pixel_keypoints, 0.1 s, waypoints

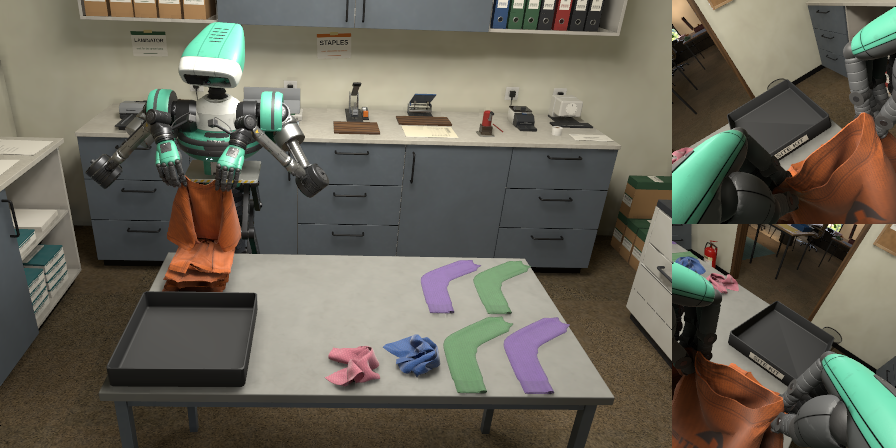R -495 -135 1847, 22 87 45, 21 40 -89, 0, tips 13 43 125, 21 53 126, 2 49 126, -12 46 122, -28 49 109. L -377 -123 1859, -28 87 41, 10 -40 91, 0, tips 14 -40 125, 21 -53 126, 2 -49 126, -13 -47 121, -28 -49 109. Base. Camera 1012, 3 -90 -44

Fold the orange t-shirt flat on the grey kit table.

R334385500347433502347439498t505533484i497478490m503491494r500501500l500501500 L391393499385441500383445500t504465483i498522491m502509495r500499501l500500500 B500500500
